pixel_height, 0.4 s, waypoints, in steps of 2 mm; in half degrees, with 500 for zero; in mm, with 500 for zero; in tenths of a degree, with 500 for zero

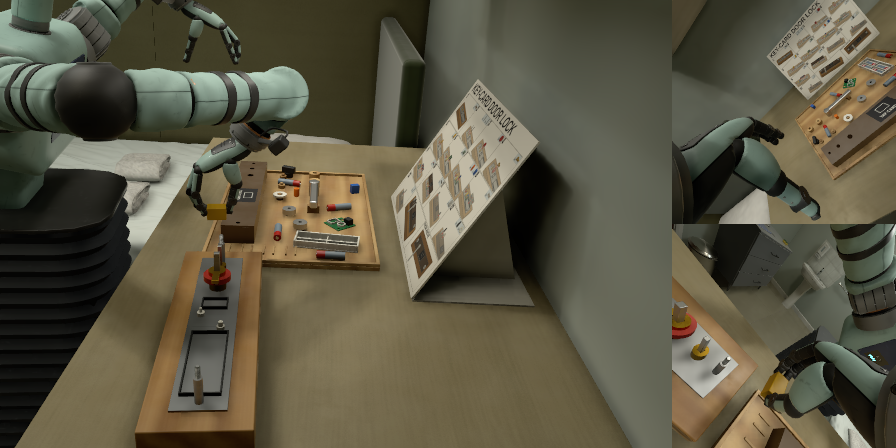R -168 397 913, 1 100 1, -100 1 -10, 24, tips 13 21 104, 21 57 105, 6 58 105. L -247 243 1330, 0 100 0, -99 0 -12, 81, tips 13 10 103, 18 -89 104, 3 -90 105. Base. Camera 1327, 2 41 91, 100 -5 0

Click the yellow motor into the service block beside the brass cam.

R213234479499504501485t504535484i497482494m498483493 L210058542500500500500 B500500500
